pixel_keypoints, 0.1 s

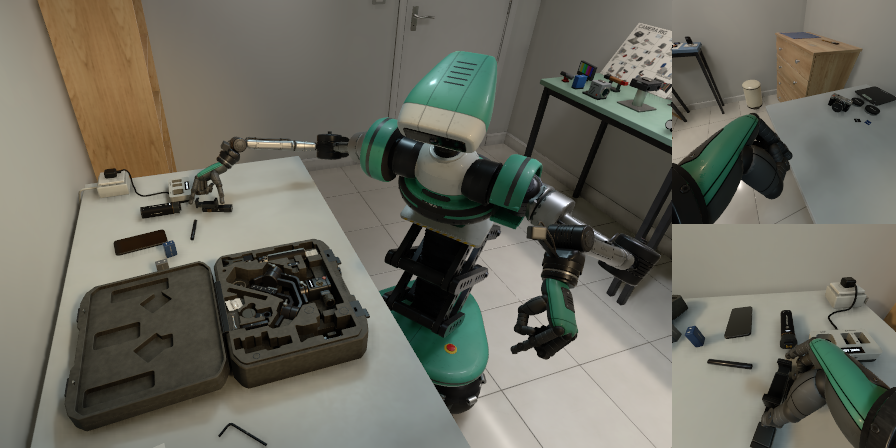R -441 -80 1530, 1 100 -4, -100 1 1, 63, tips 16 -6 124, 15 100 126, 6 44 74, -10 40 66, -22 40 60. L 321 219 795, -61 72 33, -25 -57 78, 0, tips 21 -44 80, 17 -48 124, 6 -44 74, -10 -41 66, -22 -39 59. Base. Camera 1615, 2 -81 -58

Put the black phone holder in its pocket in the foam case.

R368409478384461497356462497t500499501i500500500m500500500r500500500l500500499 L732616500t500500500i500500500m500500500r500500500l500500500 B500500500
